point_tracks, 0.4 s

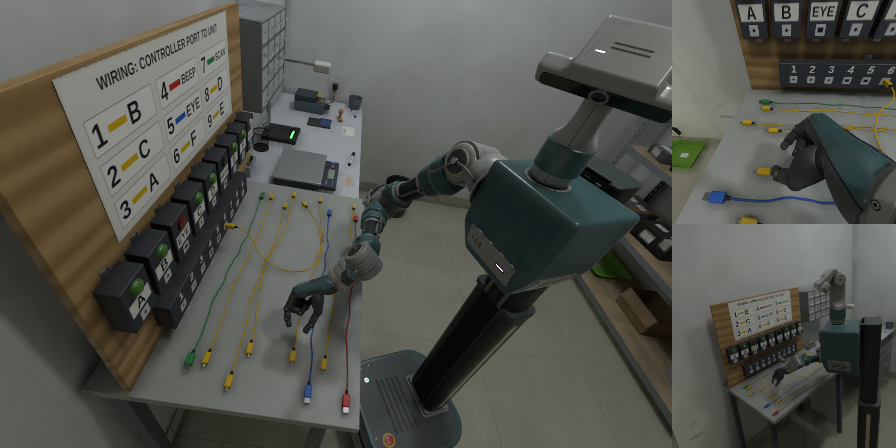R -91 244 771, -29 96 7, -95 -29 14, 15, tips 15 26 125, 15 69 125, 6 43 74, -10 40 66, -22 39 59. Base. Camera 1562, 15 -75 -65
0: (311.2, 277.0, 0.762)
1: (304.0, 326.3, 0.769)
2: (290.4, 321.4, 0.773)
3: (0.015, 0.026, 0.125)
4: (0.015, 0.069, 0.125)
5: (0.006, 0.043, 0.074)
6: (-0.010, 0.040, 0.066)
7: (-0.022, 0.039, 0.059)
base: (0.000, 0.000, 0.000)

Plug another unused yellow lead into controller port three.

0: (312.5, 290.7, 0.754)
1: (310.7, 340.7, 0.762)
2: (296.1, 338.0, 0.762)
3: (0.014, 0.026, 0.124)
4: (0.015, 0.068, 0.125)
5: (0.006, 0.043, 0.075)
7: (-0.021, 0.039, 0.059)
